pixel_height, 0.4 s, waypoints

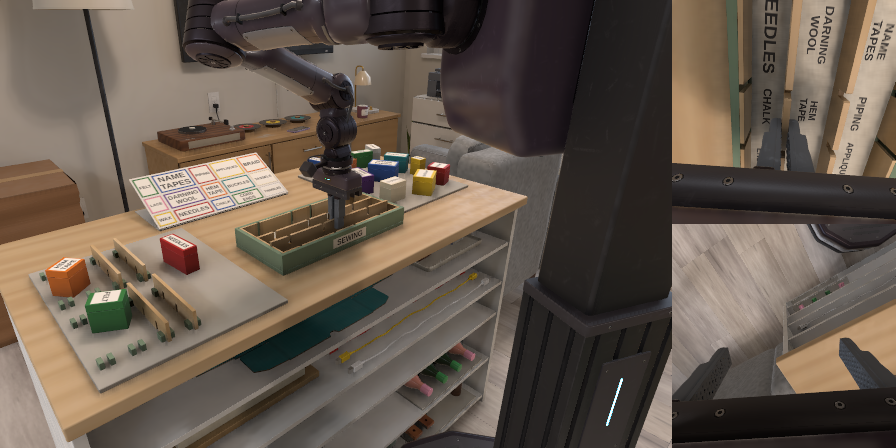R 553 299 1109, 0 100 0, -95 0 -31, 110. L 1 422 946, 0 100 0, -68 0 74, 5. Base. Camera 467, 0 41 91, 100 0 0

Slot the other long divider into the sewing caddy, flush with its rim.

R559148167 L336224036500500500495 B500500500
